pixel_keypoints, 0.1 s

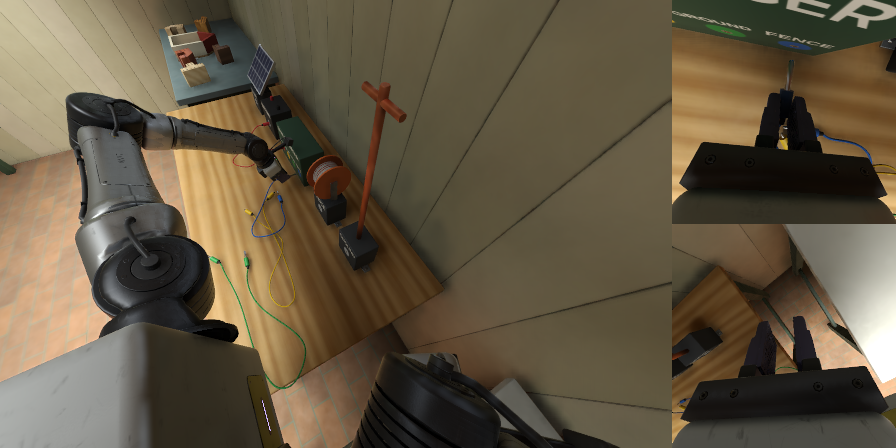R 135 214 269, 48 47 75, 2 84 -54, 23. L -201 -180 849, 35 35 87, 47 74 -48, 13. Base. Head 63 57. Camera 679, 0 -54 -84

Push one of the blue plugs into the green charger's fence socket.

R595793498 L428399503448431507447426500 B500500500
